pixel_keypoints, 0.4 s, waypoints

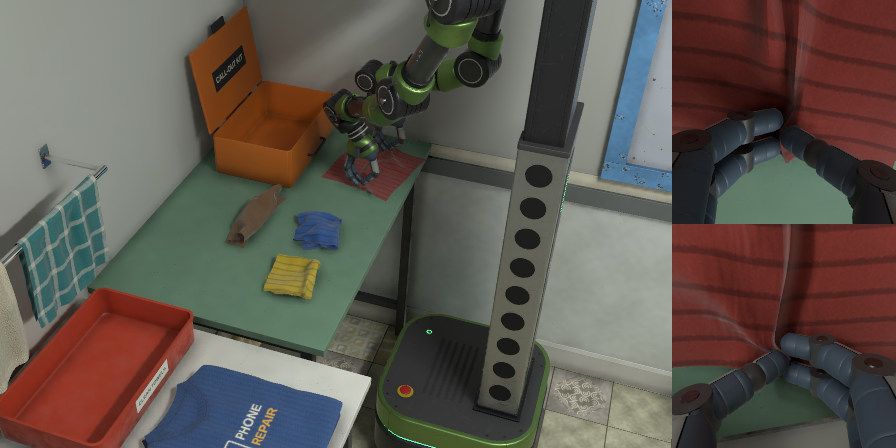R 157 -235 2605, -3 76 65, -90 -31 32, 0, tips 0 -5 140, 12 6 143, -12 6 144. L 73 -123 2454, -1 79 61, 89 29 -35, 0, tips 0 6 140, 12 -9 144, -12 -9 144. Base. Camera 1401, 1 -80 -60

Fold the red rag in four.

R551333501552384500546381500t500511496i500490496m500490496 L526381500527436500521433500t500489495i500512496m500511496 B500500500
